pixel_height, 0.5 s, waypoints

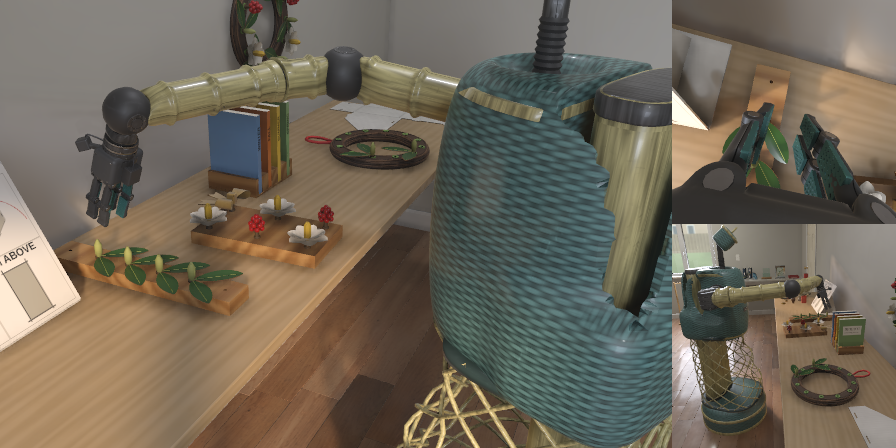R -449 556 1231, -32 93 17, 47 0 88, 38. Base. Camera 684, 1 43 90, 100 -2 0

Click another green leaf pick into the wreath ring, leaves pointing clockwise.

R089221109500495501500
